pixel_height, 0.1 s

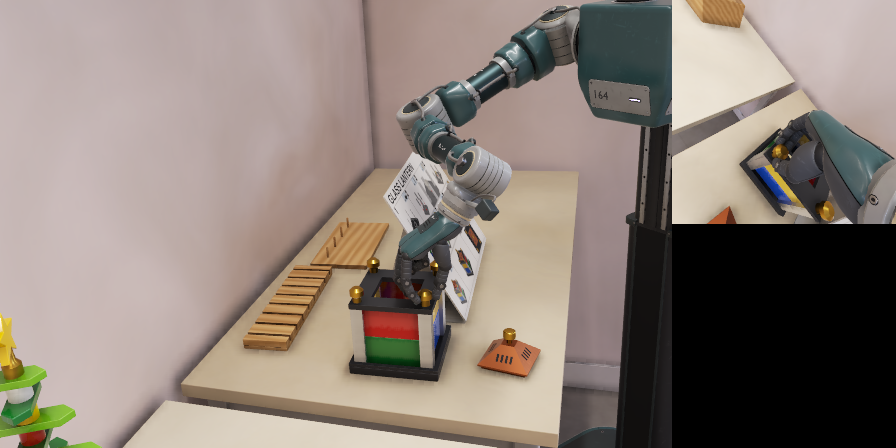R 103 554 1068, 1 100 -2, -100 1 -7, 17, tips 15 31 124, 24 64 125, 6 63 125, -10 43 56, -22 42 51. Base. Camera 714, -3 36 93, 100 9 0

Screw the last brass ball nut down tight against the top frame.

R424292161501547501485t502514496i499493498m499493497r500500500l500500500 B500500500
